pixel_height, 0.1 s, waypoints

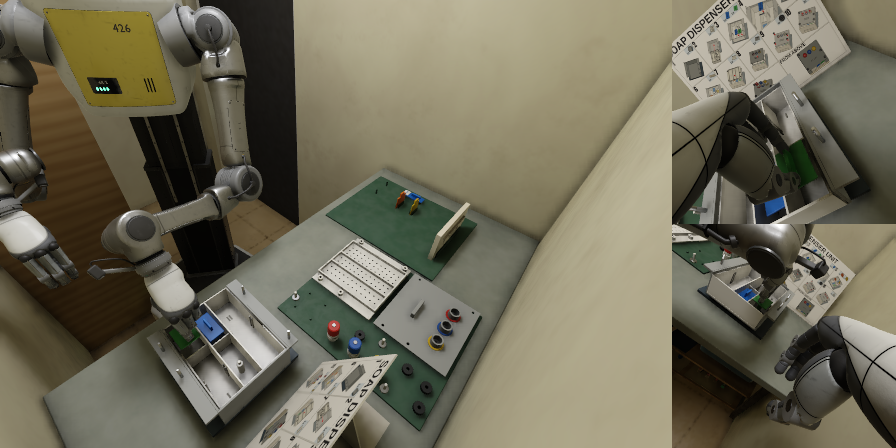R -567 575 437, 7 100 -5, 78 -9 -62, 33, tips 14 26 135, 25 75 135, 6 76 135, -11 76 131. L -294 641 343, 1 100 -4, -75 3 66, 14, tips 15 -31 134, 17 -73 135, 7 -49 68, -11 -47 60. Base. Camera 752, 4 67 74, 100 -6 0

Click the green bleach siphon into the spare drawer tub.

R063270177499500500501t500500500i500500500m500500500r500500500 L184332094500500500486t503480493i503520494m500500500r500501500 B500499500
